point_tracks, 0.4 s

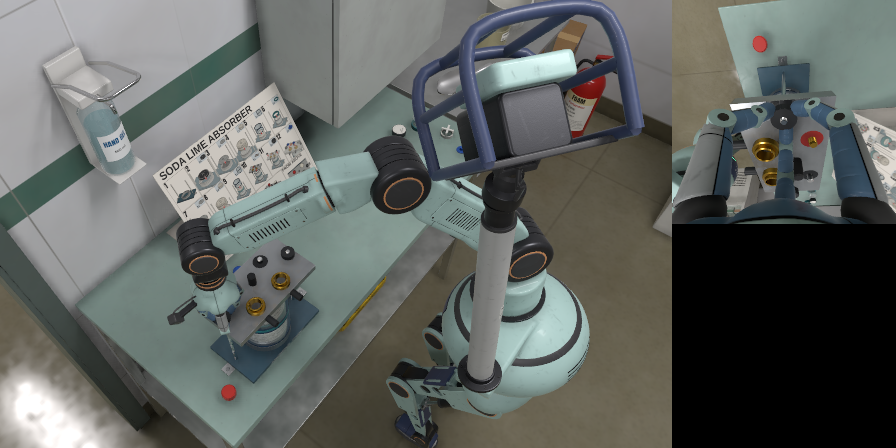R -229 187 1183, 0 59 81, -29 -77 57, 22, tips 0 -20 145, 18 7 146, -14 11 145. Base. Camera 1283, 0 -60 -80
0: (212.3, 285.3, 1.086)
1: (223.9, 324.2, 1.171)
2: (220.2, 306.4, 1.195)
3: (0.000, -0.020, 0.145)
4: (0.018, 0.007, 0.146)
5: (-0.014, 0.011, 0.145)
base: (0.000, 0.000, 0.000)

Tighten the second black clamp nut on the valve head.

0: (212.7, 285.3, 1.086)
1: (222.4, 324.6, 1.170)
2: (222.2, 306.0, 1.195)
3: (0.000, 0.011, 0.126)
4: (-0.023, -0.008, 0.113)
5: (0.018, -0.015, 0.114)
